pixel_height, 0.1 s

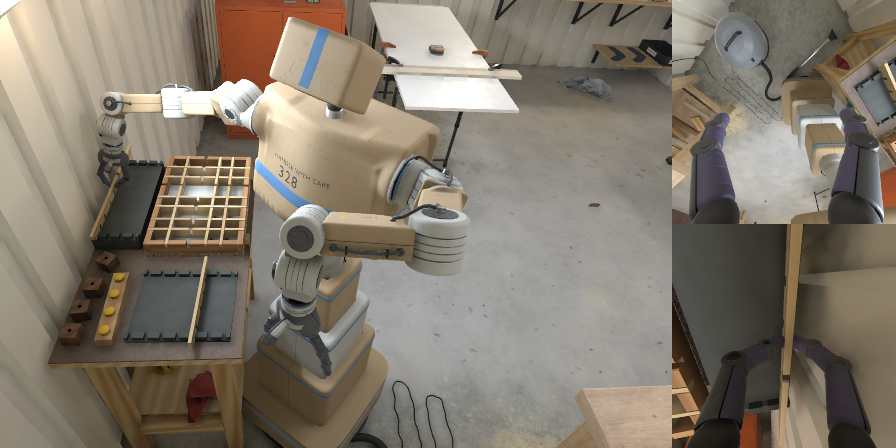R -674 1044 1210, -20 98 -1, -98 -20 -7, 4, tips 0 -6 145, 0 15 146. L -12 802 471, 0 100 0, -81 0 58, 126, tips 0 75 146, 0 -74 147. Base. Camera 1137, 6 69 72, 100 -8 0

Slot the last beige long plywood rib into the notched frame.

R115179100500500500496t500508496i500487495 L296347335500500500500 B500500500
